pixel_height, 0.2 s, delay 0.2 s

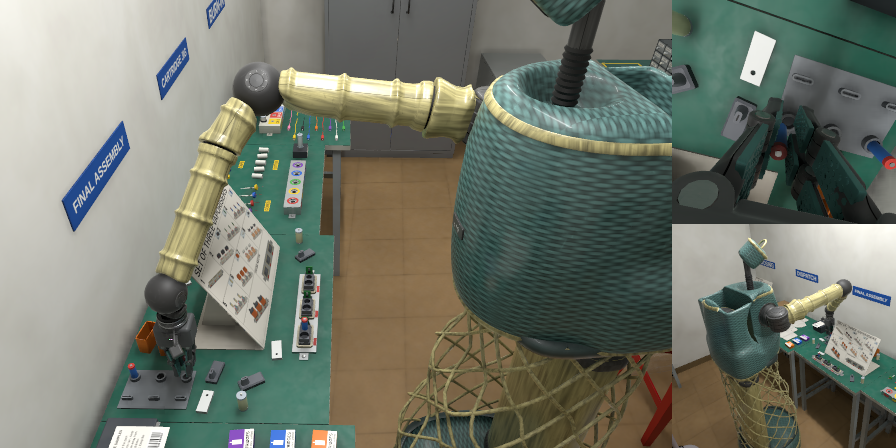R -356 1018 804, 0 100 0, -100 0 1, 15. Base. Camera 1104, 0 60 80, 100 0 0

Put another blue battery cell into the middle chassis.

R215347131500500499494 B500500500
